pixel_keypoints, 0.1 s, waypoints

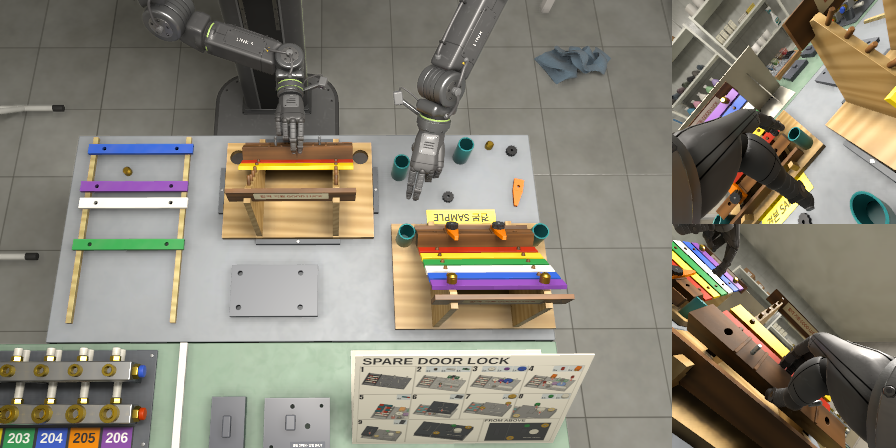R -87 -174 1298, 1 93 36, 6 36 -93, 24, tips 15 19 105, 17 55 105, 3 55 105, -8 34 56, -18 33 50. L 167 -102 1199, -1 43 90, 19 -89 42, 81, tips 13 11 103, 20 -89 104, 6 -90 105, -8 -33 56, -18 -33 50. Base. Camera 1246, 0 -34 -94

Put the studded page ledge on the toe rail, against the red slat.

R459305500461383495461387506t499510498i500496499m500497499r500500500l500500500 L586379500t500500500i500500500r500500500l500500500 B500500500
